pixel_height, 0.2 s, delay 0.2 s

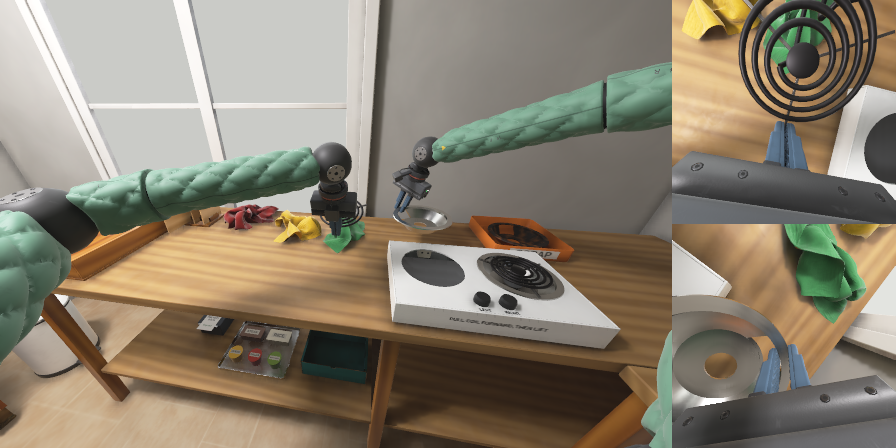R 230 315 739, -21 95 23, -64 -31 70, 14. L 0 305 550, 5 95 30, 99 0 -16, 2. Base. Camera 463, 0 46 89, 100 0 0

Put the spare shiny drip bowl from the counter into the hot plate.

R407212148500536499486 L335229159501500500498 B500500500
